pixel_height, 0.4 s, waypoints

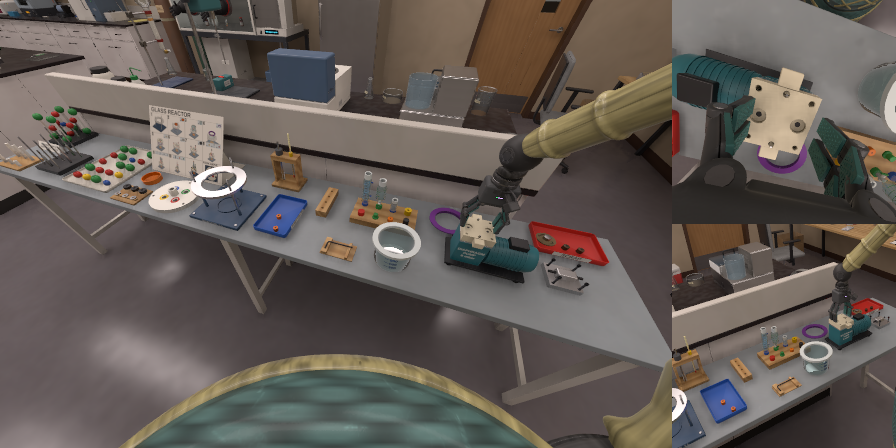R 434 523 514, 0 100 0, -94 0 33, 81. Base. Head 0 46. Camera 693, 0 72 70, 100 0 0

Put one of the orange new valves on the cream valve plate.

R452212193500500500464 B500500500
